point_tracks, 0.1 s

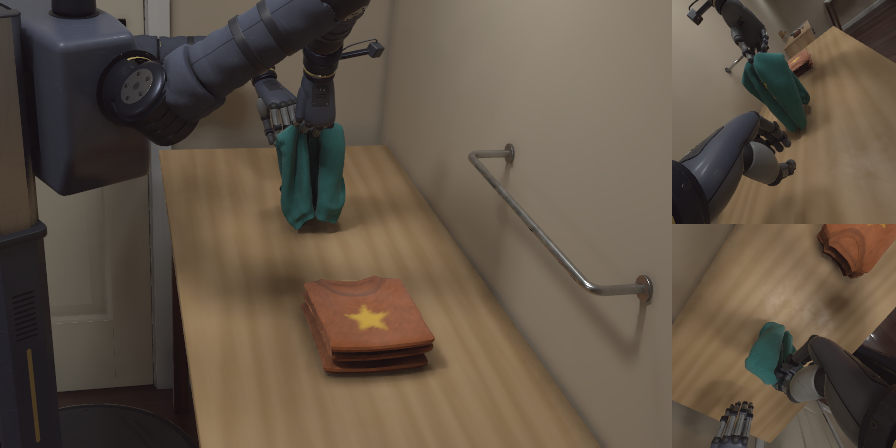R -41 -204 1771, -22 18 96, 8 98 -17, 0, tips 12 37 125, 22 49 125, 6 51 125, -13 47 121, -27 49 110. L -137 -189 1994, 7 97 24, -52 -17 84, 20, tips 15 -30 124, 21 -64 125, 4 -65 126, -12 -65 122, -28 -67 109. Camera 864, 7 -89 -46
0: (327.4, 101.8, 1.656)
1: (314.1, 115.8, 1.772)
2: (314.9, 125.5, 1.769)
3: (0.012, 0.037, 0.125)
4: (0.022, 0.049, 0.125)
5: (0.006, 0.051, 0.125)
6: (-0.013, 0.047, 0.121)
7: (-0.027, 0.049, 0.110)
10: (269.4, 84.7, 1.964)
11: (270.0, 137.7, 2.010)
12: (278.2, 139.4, 1.977)
13: (0.015, -0.030, 0.124)
14: (0.021, -0.064, 0.125)
15: (0.004, -0.065, 0.126)
16: (-0.012, -0.065, 0.122)
17: (-0.028, -0.067, 0.109)

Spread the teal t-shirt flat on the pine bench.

0: (325.1, 99.5, 1.671)
1: (312.1, 113.4, 1.787)
2: (312.9, 123.0, 1.784)
3: (0.022, 0.084, 0.097)
4: (0.018, 0.023, 0.110)
5: (0.005, 0.037, 0.118)
6: (-0.013, 0.048, 0.122)
10: (269.4, 84.9, 1.965)
11: (269.8, 137.8, 2.011)
12: (278.0, 139.5, 1.978)
